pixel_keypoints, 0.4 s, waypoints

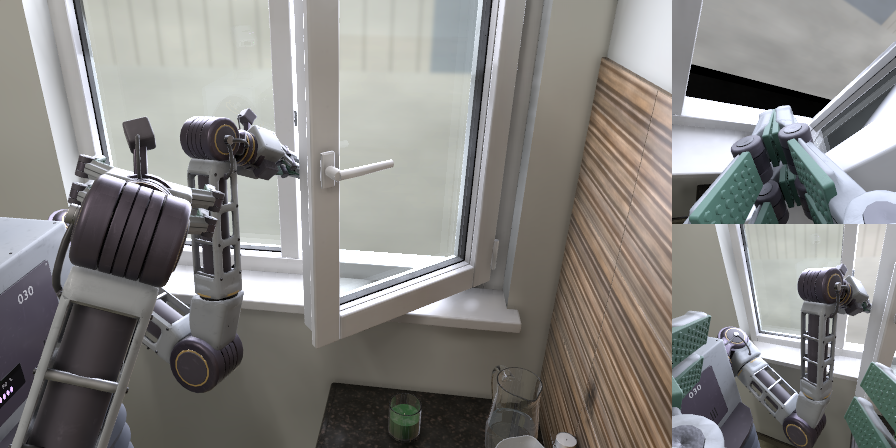R -215 -38 653, -25 -19 95, 92 25 29, 112. L -83 -118 1121, 55 10 83, 72 -56 -41, 0. Camera 1077, 0 -90 -43

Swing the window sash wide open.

R310474502258426502373471502 L438416441489437434482445437
